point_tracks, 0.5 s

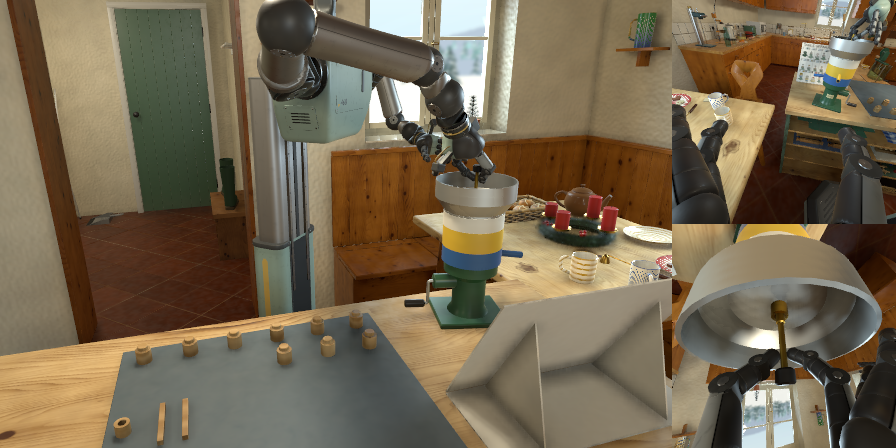R 324 -110 1111, 46 61 65, -65 -27 71, 7, tips 0 -14 143, 23 100 131, 0 11 146, -23 97 134. L 384 -236 1694, 39 52 -76, -92 13 -38, 126, tips 0 74 145, 23 -103 129, 0 -73 147, -23 -102 129. Base. Camera 607, -2 -95 -31
0: (460.1, 138.0, 1.033)
1: (480.4, 176.5, 1.101)
2: (470.4, 174.2, 1.120)
3: (0.000, -0.014, 0.143)
4: (0.023, 0.100, 0.131)
5: (0.000, 0.011, 0.146)
6: (-0.023, 0.097, 0.134)
10: (425.8, 142.6, 1.785)
11: (426.5, 157.8, 1.667)
12: (460.9, 154.5, 1.722)
13: (0.000, 0.074, 0.145)
14: (0.023, -0.103, 0.129)
15: (0.000, -0.073, 0.147)
16: (-0.023, -0.102, 0.129)
base: (0.000, 0.000, 0.000)

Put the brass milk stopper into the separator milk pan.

0: (460.1, 137.9, 1.033)
1: (484.3, 177.4, 1.094)
2: (466.8, 173.3, 1.128)
3: (0.000, -0.029, 0.145)
4: (0.023, 0.103, 0.129)
5: (0.000, 0.017, 0.146)
6: (-0.023, 0.101, 0.131)
10: (425.8, 142.6, 1.785)
11: (426.4, 157.8, 1.667)
12: (460.8, 154.5, 1.722)
14: (0.023, -0.102, 0.130)
16: (-0.023, -0.102, 0.130)
